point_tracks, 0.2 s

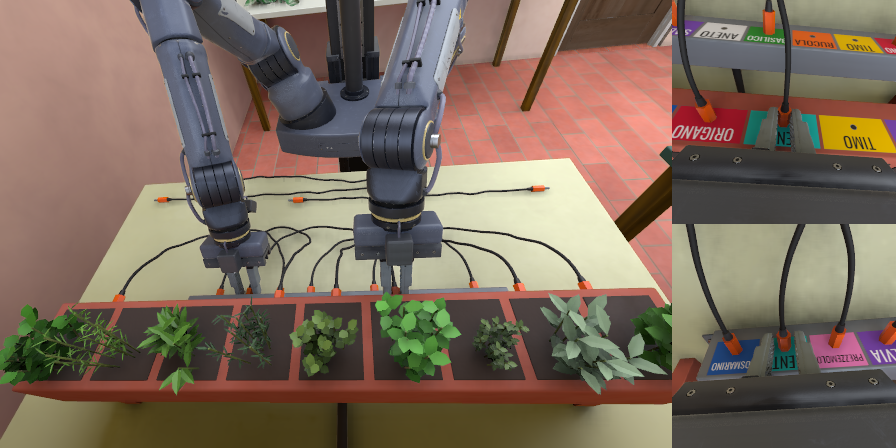R -174 131 599, 8 88 47, 100 -5 -8, 24. L 89 100 451, 9 88 46, 99 -5 -10, 14. Base. Camera 583, -10 -61 -78
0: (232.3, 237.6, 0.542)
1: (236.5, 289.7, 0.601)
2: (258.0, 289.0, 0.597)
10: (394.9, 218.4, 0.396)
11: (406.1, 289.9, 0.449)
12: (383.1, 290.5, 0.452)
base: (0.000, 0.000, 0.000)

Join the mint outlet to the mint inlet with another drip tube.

0: (232.2, 237.5, 0.541)
1: (235.7, 289.6, 0.600)
2: (258.7, 288.8, 0.596)
10: (394.9, 218.0, 0.397)
11: (410.7, 288.9, 0.450)
12: (377.6, 289.6, 0.455)
